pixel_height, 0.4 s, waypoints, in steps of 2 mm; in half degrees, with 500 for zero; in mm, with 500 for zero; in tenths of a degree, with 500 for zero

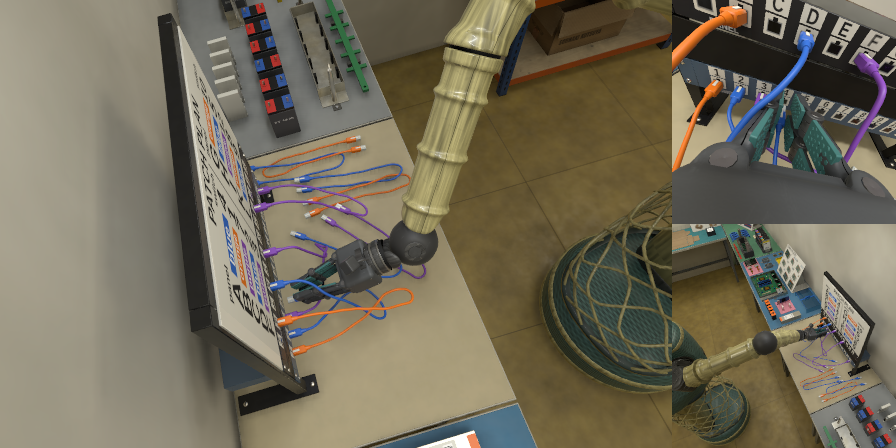R -155 808 280, -91 34 -25, -26 0 97, 12. Base. Camera 1757, -10 88 46, 99 12 0

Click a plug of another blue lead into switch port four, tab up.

R300291474500500500488 B500500500
